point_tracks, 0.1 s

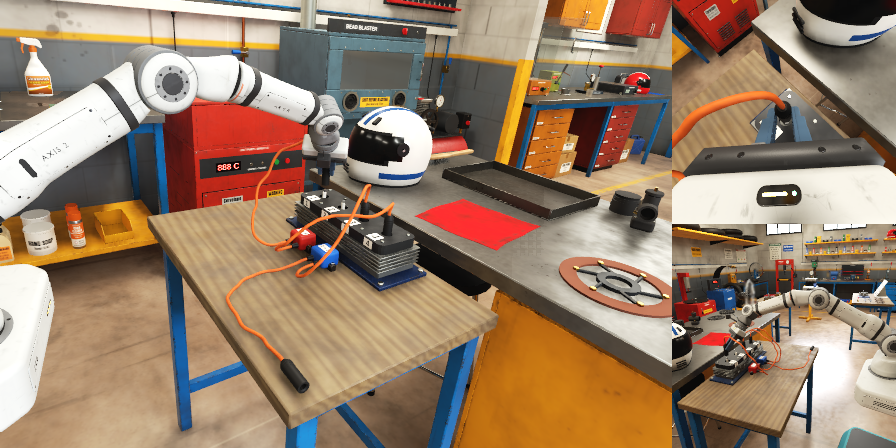R -27 -145 1190, -1 44 90, 99 10 -4, 21. Base. Camera 530, 8 -91 -41
0: (324.5, 142.3, 1.082)
1: (317.6, 168.4, 1.190)
2: (332.6, 169.9, 1.189)
base: (0.000, 0.000, 0.000)

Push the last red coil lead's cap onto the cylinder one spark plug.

0: (324.2, 144.1, 1.083)
1: (321.1, 170.4, 1.192)
2: (328.5, 171.1, 1.191)
